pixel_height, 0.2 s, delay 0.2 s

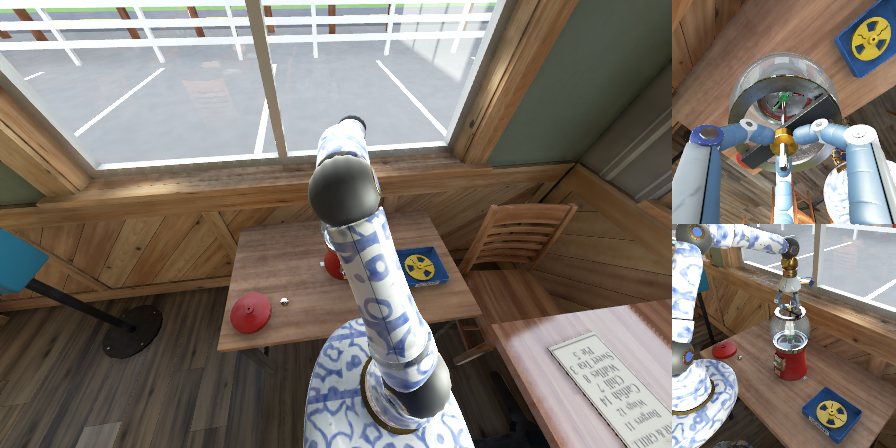R 39 519 548, 0 100 0, 46 0 -89, 24, tips 0 -20 131, 17 10 132, -18 10 131. Base. Head -7 49. Camera 884, 0 75 66, 100 0 0

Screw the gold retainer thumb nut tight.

R347202366499479500503t500499500i501500500m498501500 B500500500
